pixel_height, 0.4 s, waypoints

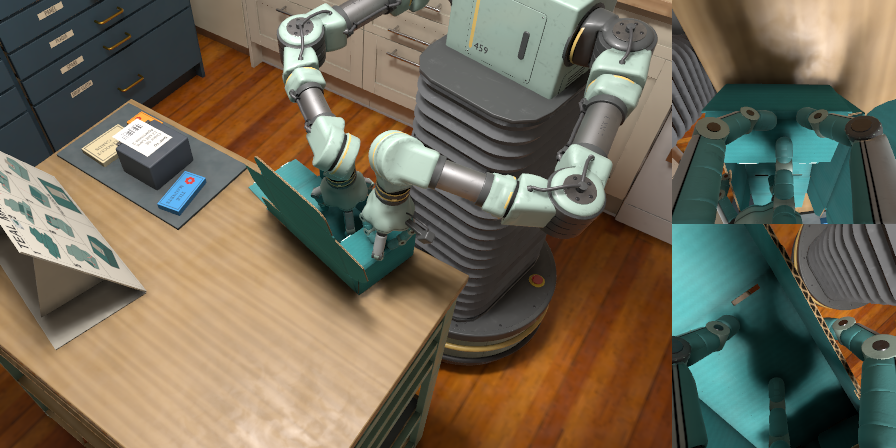R 17 1005 867, 10 97 23, 93 -1 -36, 79, tips 0 -54 146, 39 18 146, -44 15 145. L 80 939 727, -5 100 2, -31 0 -95, 25, tips 0 22 145, 15 -8 143, -19 -11 145. Base. Camera 1031, -1 77 64, 100 1 0

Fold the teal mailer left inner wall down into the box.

R347214016505500499506i505503500m499500501 L380248075502502499528t500509503i519488507m492494503 B500500500
